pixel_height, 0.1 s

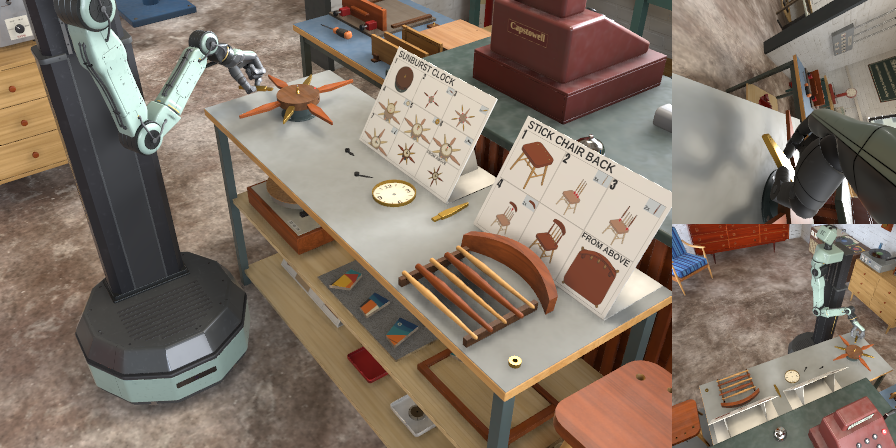R -307 1024 2128, 51 85 -13, 26 -1 97, 7, tips 22 37 129, 24 73 131, 8 54 75, -13 51 67. Base. Camera 1105, -3 60 80, 100 5 0

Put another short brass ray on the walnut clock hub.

R258092065501497500493t501513494i503488493m500500500r500500500 B500500500
